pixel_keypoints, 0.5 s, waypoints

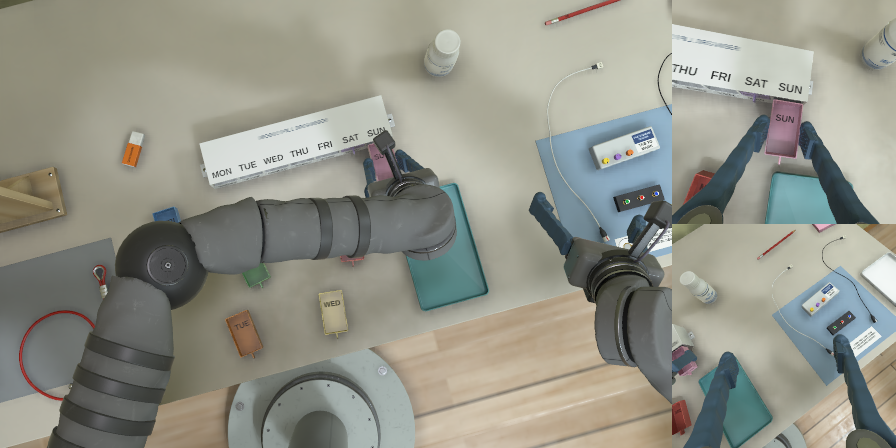R 349 -11 856, 14 -47 87, 97 23 -3, 124. L 84 -99 1033, -12 -39 91, 96 -26 1, 38. Camera 1064, -1 -10 -99

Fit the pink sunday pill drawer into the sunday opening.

L562435502559395502533406502
